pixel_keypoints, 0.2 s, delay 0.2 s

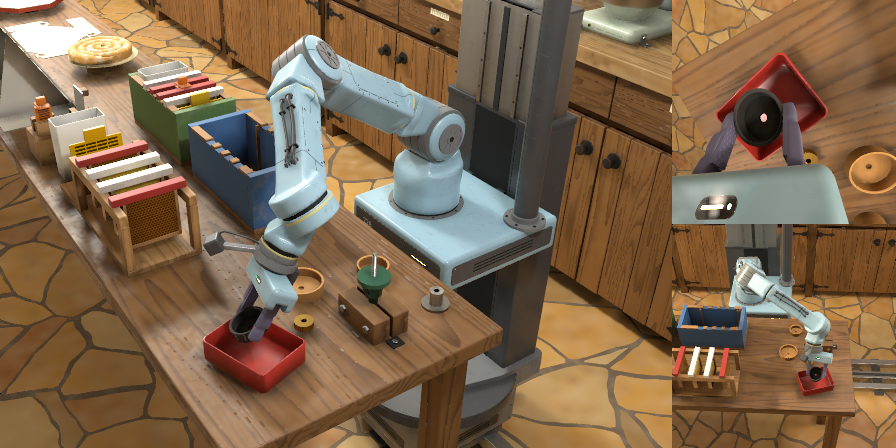R -137 131 1212, -47 83 30, -38 -50 78, 51. Base. Camera 1657, 0 -85 -53

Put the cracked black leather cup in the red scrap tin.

R446565518417677521406642514 B500500500
